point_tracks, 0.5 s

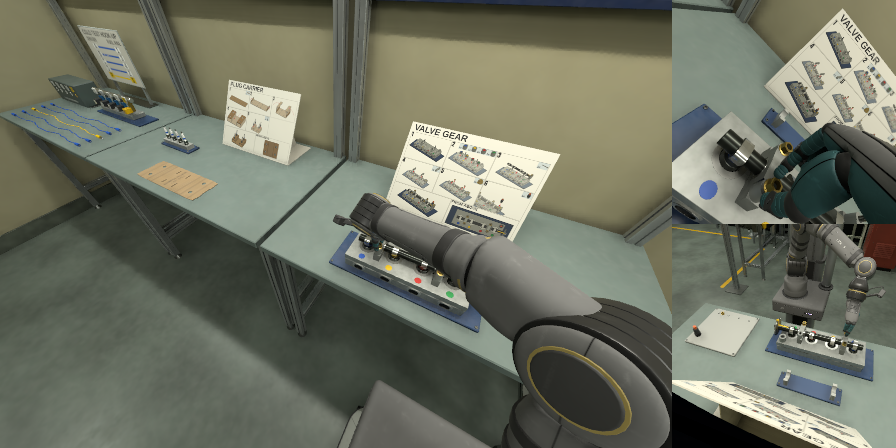R 114 51 639, 0 71 70, 58 -57 58, 10, tips 12 23 105, 13 53 105, 6 37 54. Base. Camera 596, 0 -71 -71
0: (385.5, 207.8, 0.554)
1: (375.9, 245.9, 0.630)
2: (381.3, 239.0, 0.647)
3: (0.012, 0.023, 0.105)
4: (0.013, 0.053, 0.105)
5: (0.006, 0.037, 0.054)
base: (0.000, 0.000, 0.000)

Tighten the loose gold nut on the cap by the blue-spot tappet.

0: (384.8, 208.3, 0.553)
1: (382.6, 246.5, 0.629)
2: (374.3, 239.3, 0.647)
4: (0.013, 0.055, 0.105)
5: (0.006, 0.037, 0.061)
